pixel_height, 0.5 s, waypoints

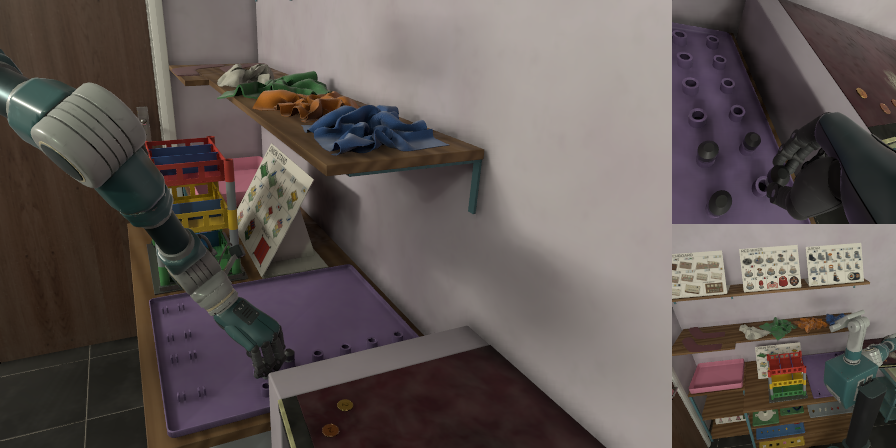R -124 600 788, 6 99 13, 92 -1 -40, 17, tips 15 30 125, 21 62 126, 4 62 126, -12 55 122, -28 57 109. Base. Camera 679, 0 38 92, 100 -1 0

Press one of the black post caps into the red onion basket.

R264357085500500500485t502516495i500488496m500495498r500500500l500500500 B500500500
